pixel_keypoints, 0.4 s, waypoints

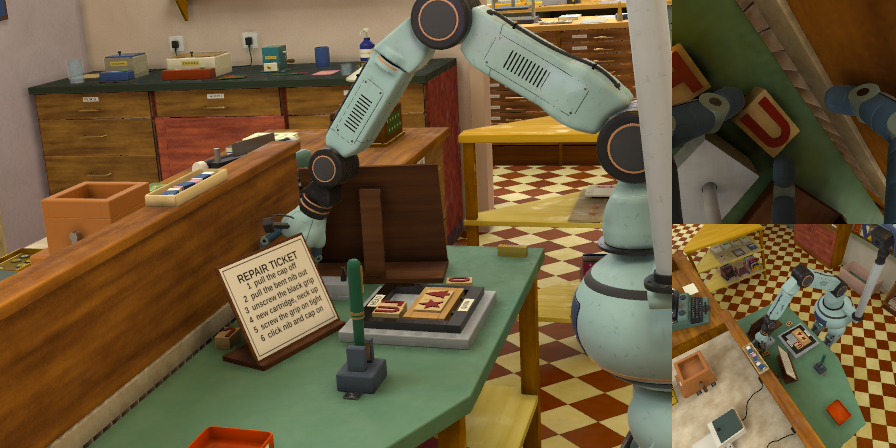R -102 98 1978, -39 82 42, -8 -49 87, 63, tips 0 -39 146, 35 20 147, -34 20 147. Base. Camera 650, -8 -96 -26

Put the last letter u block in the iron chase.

R469502501447593502446561499t500505500i495497500m505497500
